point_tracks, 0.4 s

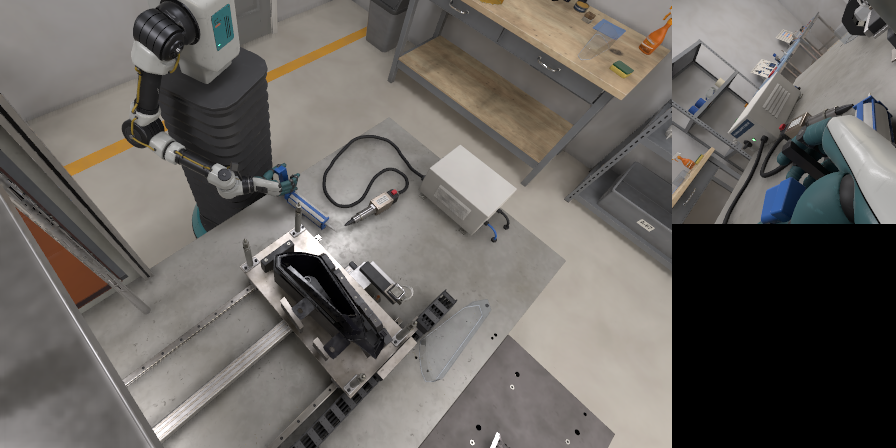R -169 -190 1309, 66 -59 47, 74 61 -27, 47, tips 15 15 125, 21 83 126, 4 71 126, -16 75 125, -31 94 108. Base. Camera 1182, 11 -50 -86
0: (263.5, 188.6, 1.253)
1: (281.8, 165.2, 1.319)
2: (295.0, 175.8, 1.300)
3: (0.015, 0.015, 0.125)
4: (0.021, 0.083, 0.126)
5: (0.004, 0.071, 0.126)
6: (-0.016, 0.075, 0.125)
7: (-0.031, 0.094, 0.108)
base: (0.000, 0.000, 0.000)

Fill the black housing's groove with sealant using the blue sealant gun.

0: (264.0, 185.7, 1.234)
1: (283.7, 162.5, 1.295)
2: (294.1, 171.9, 1.287)
3: (0.016, 0.030, 0.124)
4: (0.021, 0.081, 0.126)
5: (0.004, 0.062, 0.124)
6: (-0.016, 0.067, 0.124)
